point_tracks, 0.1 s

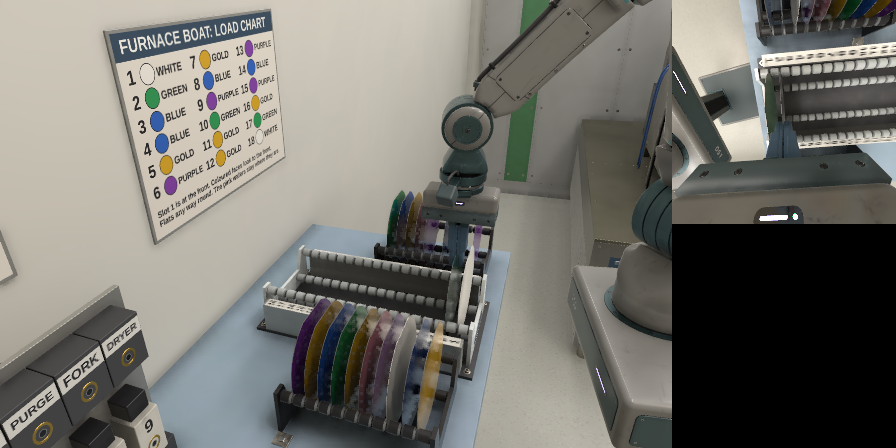R 199 54 812, 4 90 44, -92 -13 36, 0. Base. Camera 572, -5 -90 -44
0: (460.8, 188.3, 0.759)
1: (462.0, 256.9, 0.808)
2: (449.7, 255.0, 0.816)
base: (0.000, 0.000, 0.000)

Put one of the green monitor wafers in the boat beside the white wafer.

0: (460.8, 189.0, 0.759)
1: (465.0, 258.0, 0.807)
2: (446.6, 255.1, 0.818)
